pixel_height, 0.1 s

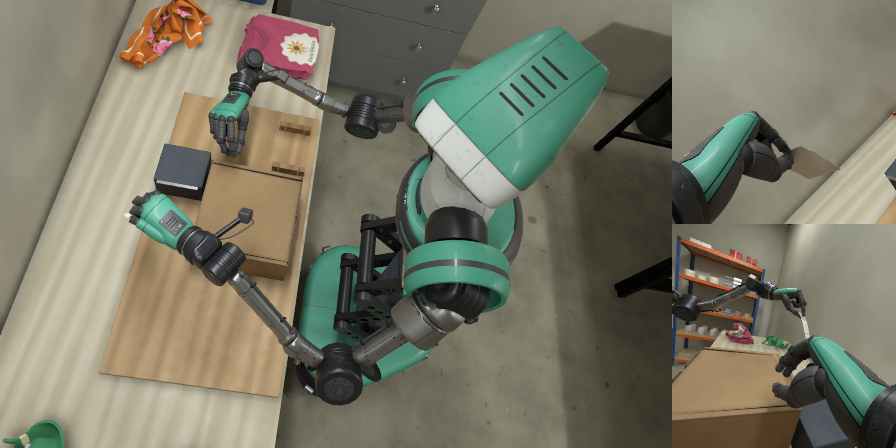R -43 1056 696, 11 71 -69, -49 -57 -66, 15, tips 15 32 124, 23 62 125, 6 62 125, -10 40 66, -22 39 60. L -199 945 471, -57 70 43, 60 71 -37, 0, tips 15 -38 123, 17 -50 125, 6 -45 65, -10 -42 58, -22 -41 53. Base. Camera 1242, 17 88 44, 98 -19 0

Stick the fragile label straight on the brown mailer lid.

R233156180500500500501t500499500i500501500m500500500r500500500l500501500 L152214308502475507500t502497500i500503499m500500500r500501500l500500500 B500500500
